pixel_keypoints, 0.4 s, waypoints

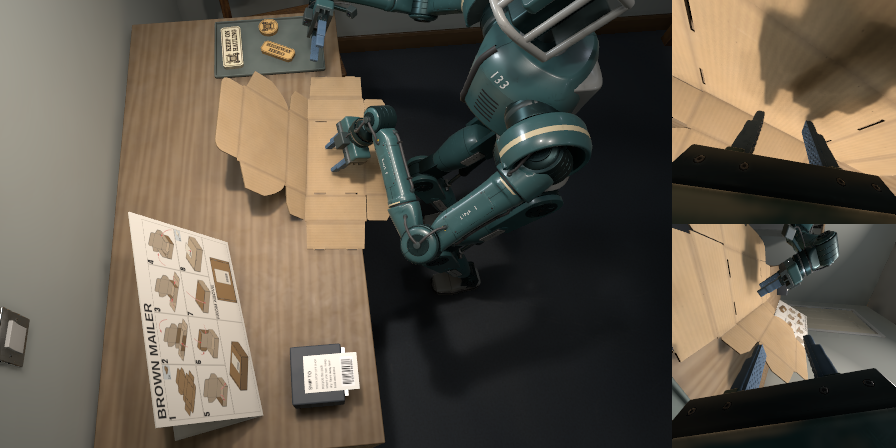R -50 -459 1402, -8 95 -31, 27 -28 -92, 53. L -7 -174 1382, -52 32 80, 23 95 -22, 54. Base. Camera 2083, 0 -41 -91

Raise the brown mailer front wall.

R514200526504259517505245535 L515367492501416501489384494 B500500500
